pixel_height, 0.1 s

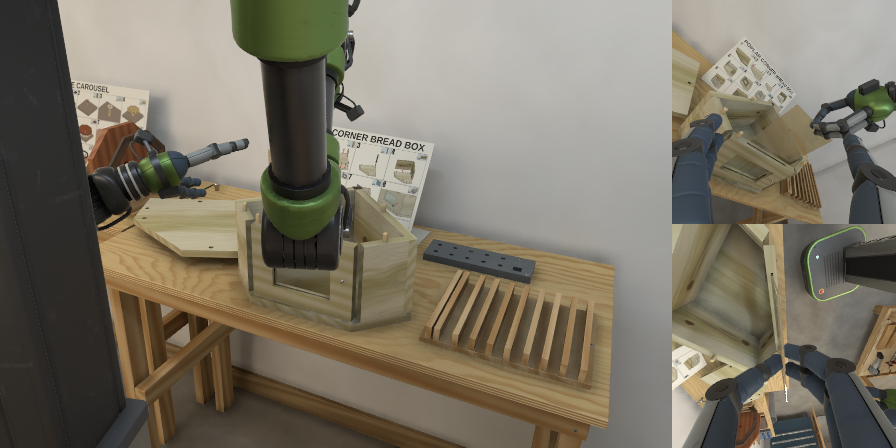R -53 320 993, -28 96 2, -39 -9 -92, 0, tips 0 -8 144, 12 6 146, -12 6 146. L -202 328 940, 62 16 77, 63 -68 -36, 126, tips 0 75 145, 12 -74 147, -12 -74 147. Base. Camera 654, 1 42 91, 100 -2 0

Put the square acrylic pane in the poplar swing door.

R303160324499500500500t500514493i500489495m500488495 L216166327500500500500 B500500500
